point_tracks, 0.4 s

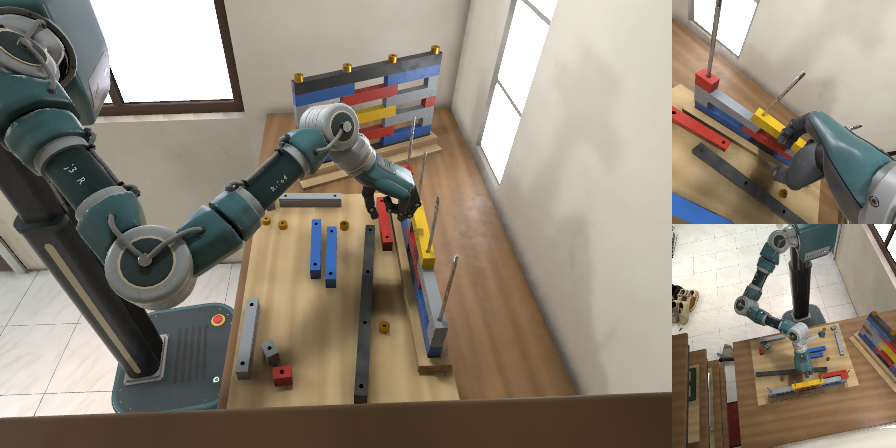R 97 -22 803, 2 72 69, 100 -4 1, 33, tips 15 23 124, 24 71 125, 7 71 126, -10 40 66, -22 39 59. Base. Camera 743, -2 -72 -70
0: (391.4, 158.5, 0.720)
1: (373.0, 212.0, 0.803)
2: (401.1, 210.9, 0.804)
3: (0.015, 0.023, 0.124)
4: (0.024, 0.071, 0.125)
5: (0.007, 0.071, 0.126)
6: (-0.010, 0.040, 0.066)
7: (-0.022, 0.039, 0.059)
base: (0.000, 0.000, 0.000)

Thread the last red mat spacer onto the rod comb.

0: (374.0, 176.1, 0.700)
1: (353.2, 229.4, 0.780)
2: (380.1, 224.4, 0.792)
7: (-0.021, 0.039, 0.059)
